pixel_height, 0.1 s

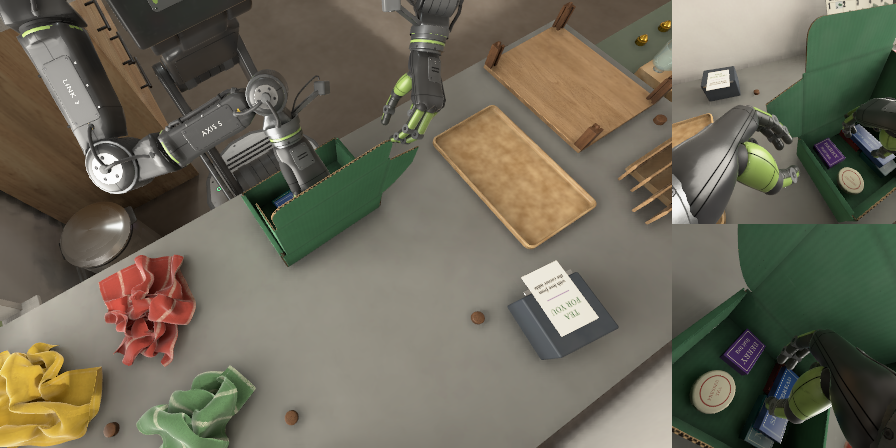R -88 657 348, -13 99 -9, 63 1 -78, 47, tips 15 16 125, 24 78 125, 6 78 125, -10 40 66, -21 39 59. L 72 568 439, -52 82 -23, -41 -1 91, 29, tips 15 -26 124, 24 -70 126, 6 -70 125, -10 -40 66, -22 -39 60. Base. Camera 741, -6 92 39, 100 6 0

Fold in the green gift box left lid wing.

R314203040500500500499i500500500m499500500r500500500l500500500 L416135166492499516502t500502500i500500500m500500500r500500500l500500500 B500500500
